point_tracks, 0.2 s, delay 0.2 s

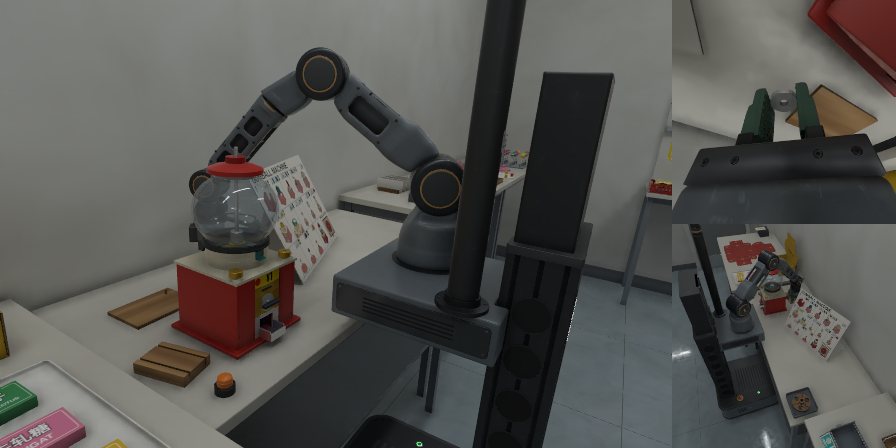R -286 91 1013, -5 96 28, 20 29 -94, 27. Base. Camera 464, 5 -96 -29
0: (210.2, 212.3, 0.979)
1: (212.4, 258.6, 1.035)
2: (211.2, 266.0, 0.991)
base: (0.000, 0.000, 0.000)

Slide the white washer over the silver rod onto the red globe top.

0: (209.3, 171.5, 0.948)
1: (211.4, 223.2, 0.992)
2: (210.8, 225.7, 0.973)
